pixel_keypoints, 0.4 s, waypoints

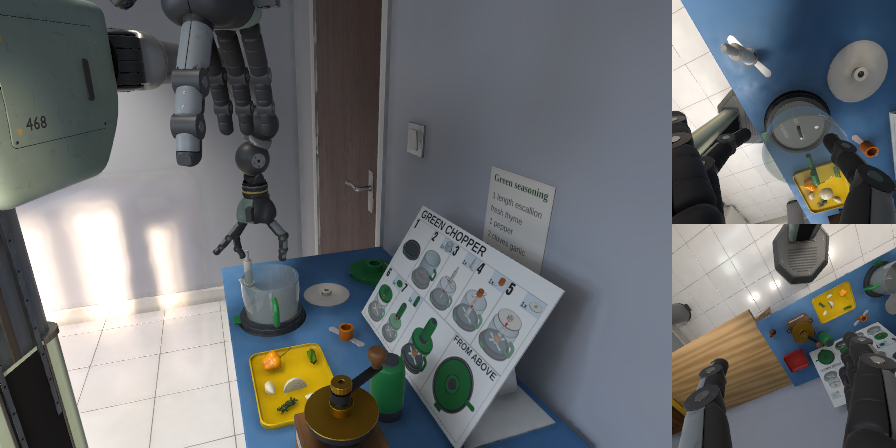R -103 -86 389, 0 94 35, 10 -35 93, 126, tips 0 -75 145, 23 74 147, 0 74 147, -23 74 147. L -184 72 1037, 1 94 34, 99 5 -16, 83, tips 0 55 145, 23 -102 129, 0 -46 146, -23 -101 131. Base. Camera 1436, -1 -94 -35

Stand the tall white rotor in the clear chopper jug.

R373141501 L414465538432534539404532534t500487500i500500500m500519500r500498498 B500500500
